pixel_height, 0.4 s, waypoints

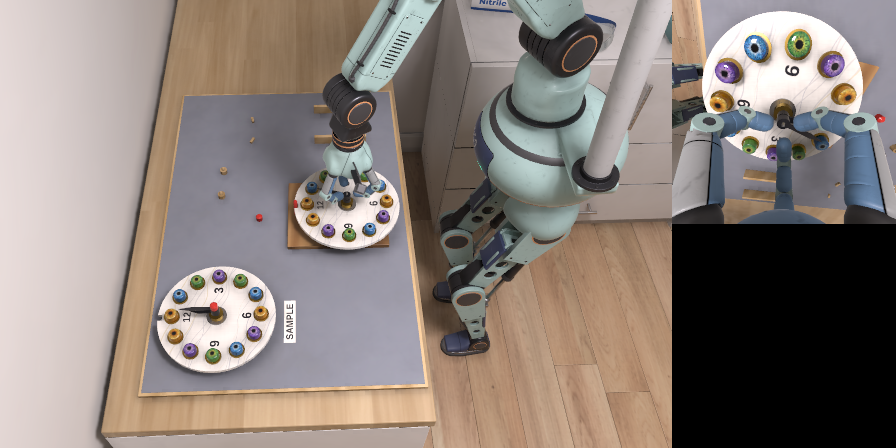R 27 1037 843, 0 100 -1, -96 0 27, 26, tips 0 -21 132, 18 10 132, -18 11 133. Base. Camera 1126, 0 81 59, 100 0 0

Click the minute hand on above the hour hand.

R346195080500501500499t500500500i500500500m500501500 B500500500
